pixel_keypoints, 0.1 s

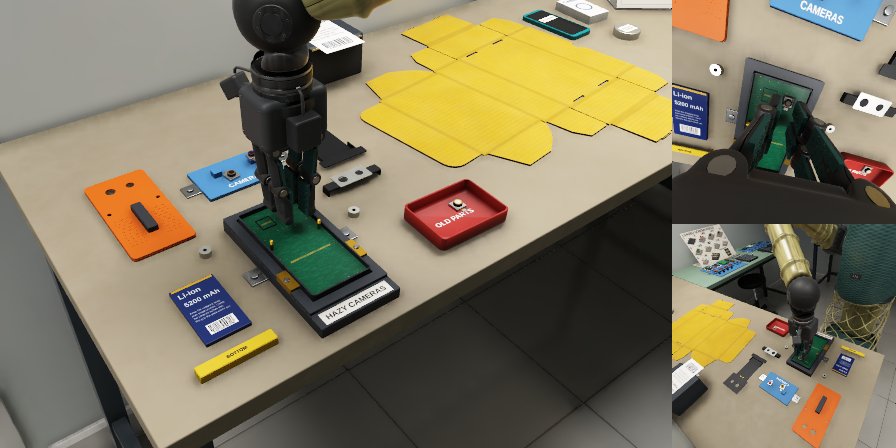R -56 -31 785, 0 77 64, 81 -37 45, 17. Base. Camera 536, 1 -77 -64

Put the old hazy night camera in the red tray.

R450336507441475507466458507
